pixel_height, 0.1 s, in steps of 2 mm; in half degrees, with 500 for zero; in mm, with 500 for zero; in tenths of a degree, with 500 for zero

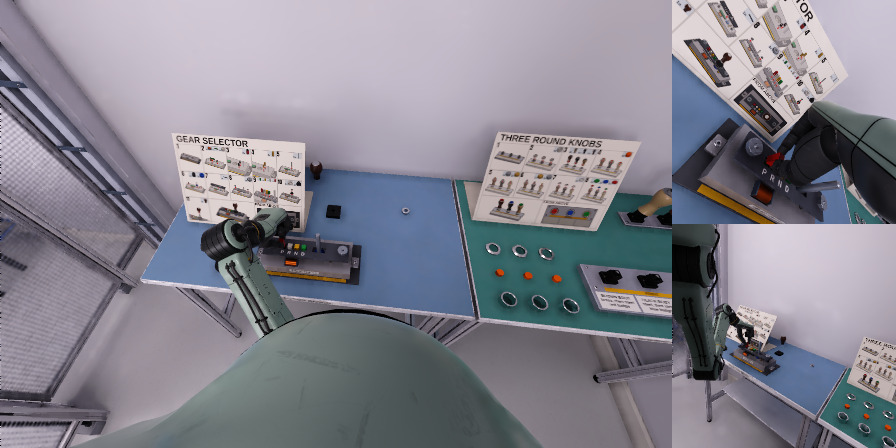R -162 685 432, 27 96 5, 15 -10 98, 2, tips 19 40 148, 22 67 150, 8 54 76, -13 51 67. Base. Camera 1647, 0 81 58, 100 0 0

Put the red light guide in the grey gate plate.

R280239480499501500498t501511497i502489496m500499500r500500500 B500500500
